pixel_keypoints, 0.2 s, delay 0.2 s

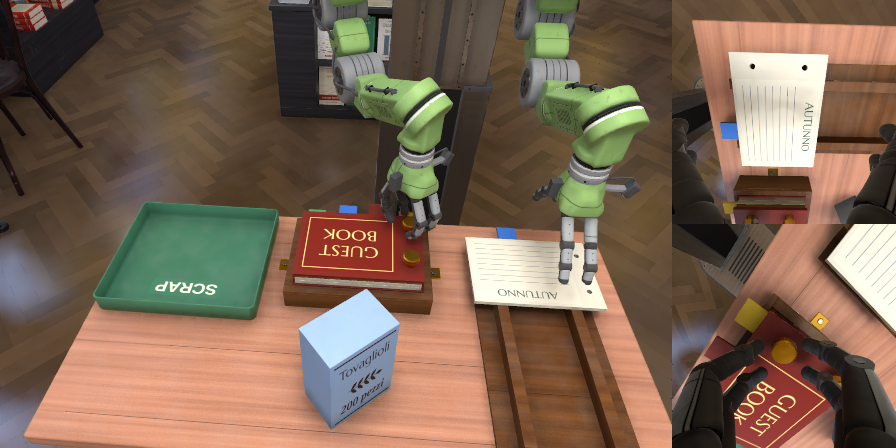R 140 -5 964, 0 73 69, 58 56 -59, 40, tips 19 -28 146, 18 28 147, -18 28 146, -18 -28 147. L 396 29 878, 1 72 69, -8 69 -72, 126, tips 18 100 127, 18 -102 129, -18 -102 129, -18 102 129. Base. Camera 1609, 0 -72 -69

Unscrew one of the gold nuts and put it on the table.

R570420512568476516561509506t500500500i500500500m500500500r500501500 L741445500729569500709482500t500501499i500499499m500499499r500501499 B500500500
